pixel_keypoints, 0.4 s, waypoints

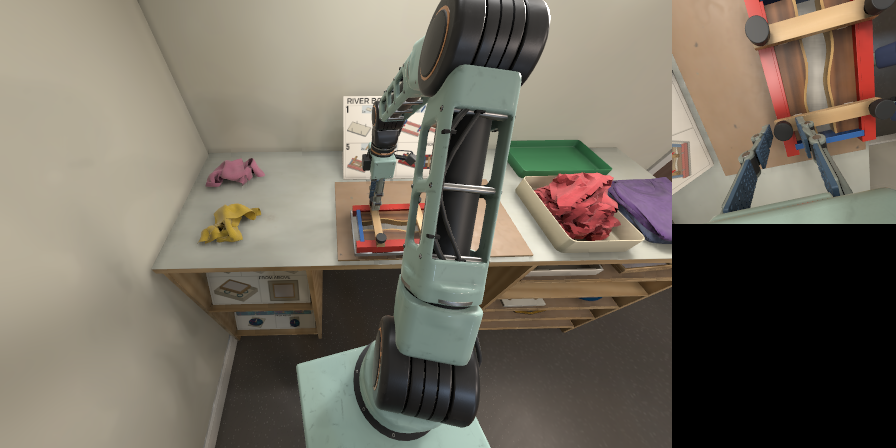R 126 -82 813, 1 64 77, 7 77 -63, 43. Base. Camera 670, 0 -64 -77

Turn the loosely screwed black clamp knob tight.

R542417501540455490535468511 B500500500
